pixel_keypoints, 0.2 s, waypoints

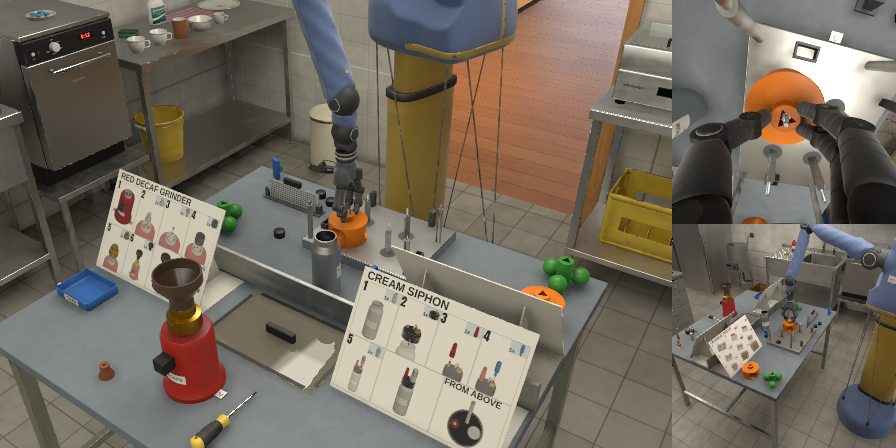R 35 -38 2029, 4 85 53, 44 -49 75, 31, tips 0 -27 176, 15 26 178, -15 27 178. Base. Camera 1192, -1 -84 -54

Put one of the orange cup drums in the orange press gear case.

R509428501506487499514473502t500497500i500502500m500502500 B500501500
